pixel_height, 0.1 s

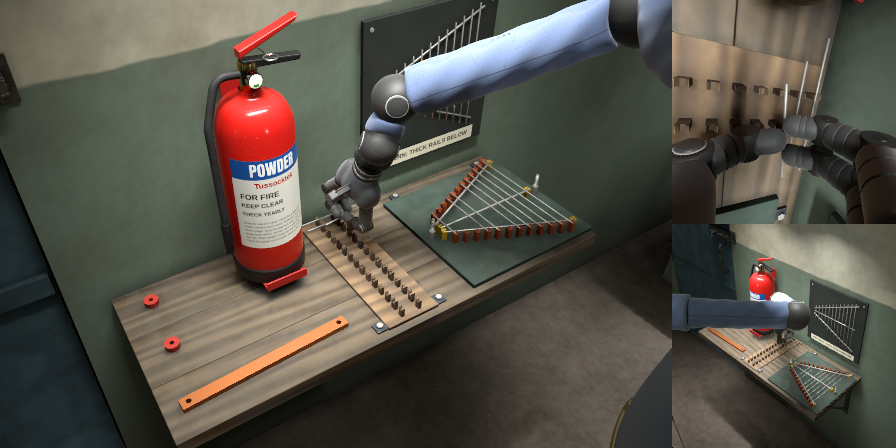R 0 868 1092, -26 91 33, -56 -42 71, 0, tips 0 -9 158, 15 8 159, -15 9 159. Base. Camera 925, -1 63 77, 100 2 0

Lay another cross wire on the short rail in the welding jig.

R353211067496482497501t500503498i500498499m500499500 B500500500
